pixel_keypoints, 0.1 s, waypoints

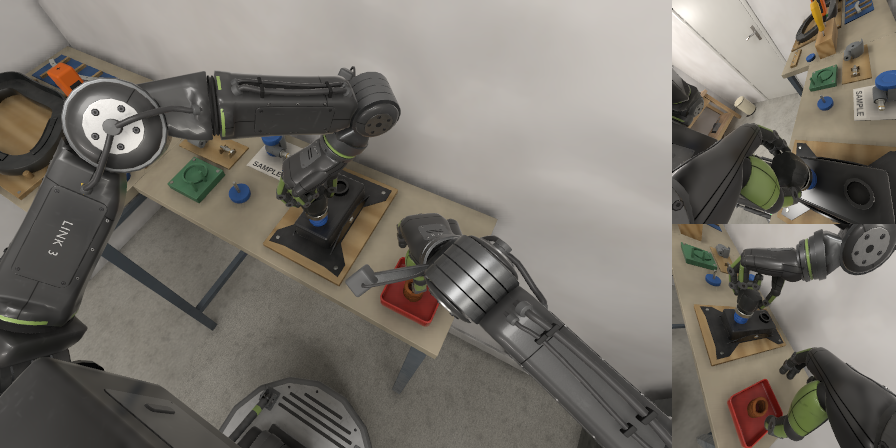R 120 61 554, 9 50 86, -7 -86 51, 62, tips 15 8 124, 24 85 126, 7 85 125, -10 40 66, -21 39 59. L -43 -53 645, 8 51 86, 99 -17 1, 44, tips 16 -16 125, 24 -74 126, 6 -75 126, -10 -43 56, -22 -42 51. Base. Camera 664, -8 -51 -85

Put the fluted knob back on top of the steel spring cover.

R584499501580596498569520503t500499500i500500500m499501500r500500500l500500500 L464388505489453504462460504t502478496i498510498m500512497r500500500l501501500 B500500500
